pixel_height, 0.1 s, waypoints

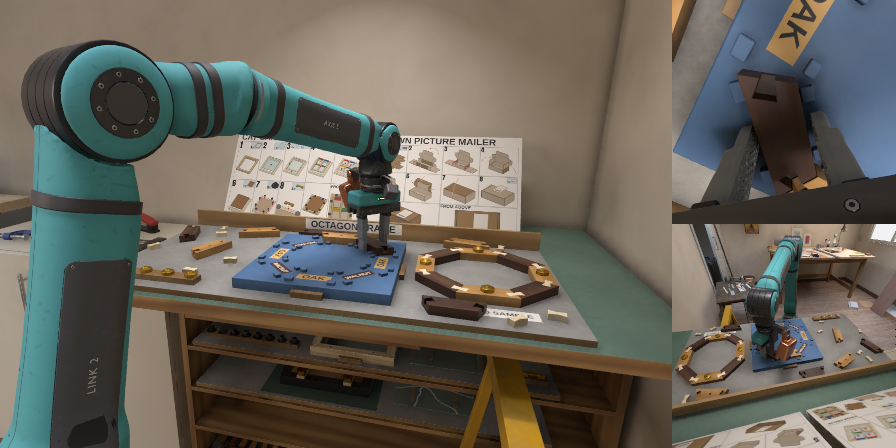R 84 288 897, -1 100 0, -86 -1 -51, 44. Base. Camera 338, 0 26 96, 100 -1 0

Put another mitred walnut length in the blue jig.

R372236063 B500500500
